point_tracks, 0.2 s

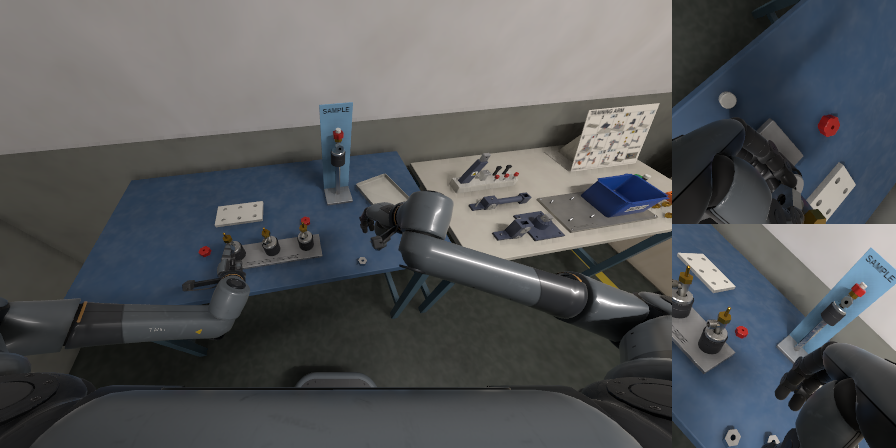R 99 33 588, -1 62 79, -37 -73 57, 43, tips 17 17 123, 26 77 124, 6 76 124, -13 40 67. L -337 88 699, -26 -76 59, 28 -65 -71, 18, tips 16 -28 123, 25 -61 124, 6 -64 124, -14 -43 56. Base. Head 0 52. Camera 696, 0 -62 -79
0: (380.2, 204.1, 0.494)
1: (378.4, 244.8, 0.570)
2: (367.2, 226.6, 0.606)
3: (0.017, 0.017, 0.123)
4: (0.026, 0.077, 0.124)
5: (0.006, 0.076, 0.124)
6: (-0.013, 0.040, 0.067)
10: (225.7, 287.2, 0.628)
11: (226.6, 247.8, 0.685)
12: (227.4, 254.7, 0.713)
13: (0.016, -0.028, 0.123)
14: (0.025, -0.061, 0.124)
15: (0.006, -0.064, 0.124)
16: (-0.014, -0.043, 0.056)
base: (0.000, 0.000, 0.000)
head: (0.000, 0.907)

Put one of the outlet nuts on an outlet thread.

0: (380.1, 204.0, 0.495)
1: (378.3, 244.6, 0.571)
2: (367.1, 226.4, 0.607)
3: (0.017, 0.017, 0.124)
6: (-0.013, 0.040, 0.066)
10: (225.9, 286.8, 0.629)
11: (227.0, 249.0, 0.692)
12: (227.5, 253.1, 0.708)
13: (0.018, -0.038, 0.121)
14: (0.025, -0.058, 0.124)
15: (0.006, -0.057, 0.122)
16: (-0.013, -0.042, 0.057)
